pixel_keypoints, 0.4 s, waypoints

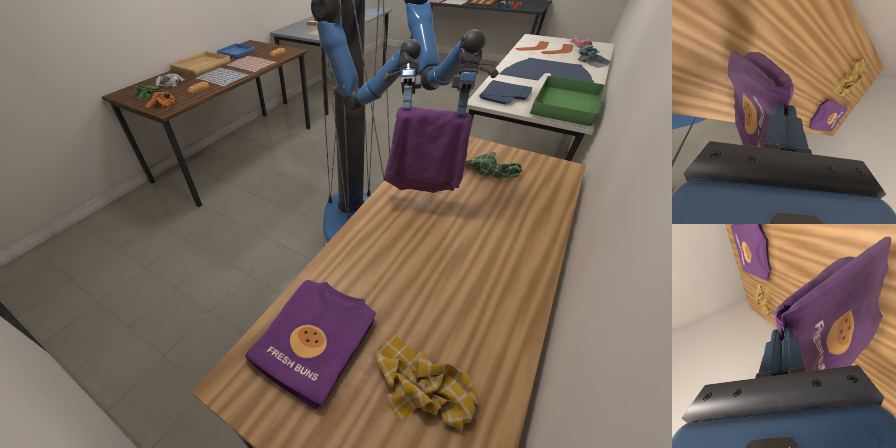R 263 -431 1264, -8 99 -10, 25 11 96, 5. L 446 -400 1217, -7 95 29, -25 27 -93, 4. Base. Camera 1798, -4 -73 -68

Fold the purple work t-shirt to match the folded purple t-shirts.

R572287508568332515570334506 L628290487621344501621343492 B500500500
